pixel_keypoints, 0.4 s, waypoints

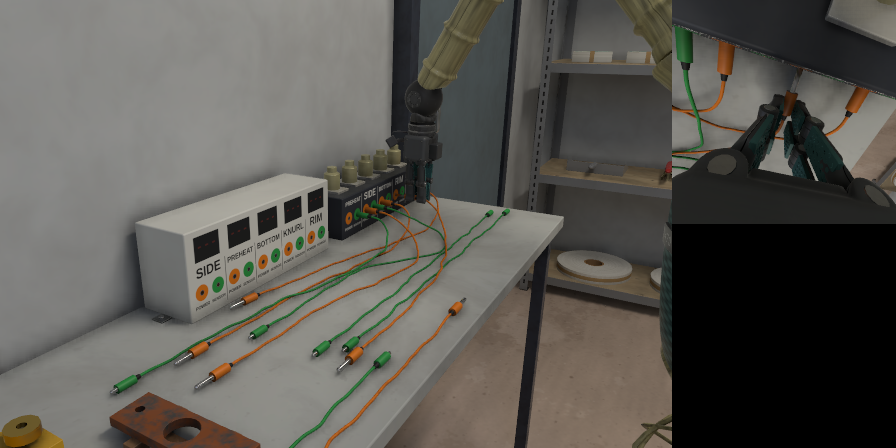R 200 -74 1404, -1 94 34, 54 -28 80, 12. Camera 433, -1 -95 -32

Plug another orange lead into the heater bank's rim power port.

R578381505575454508578451501
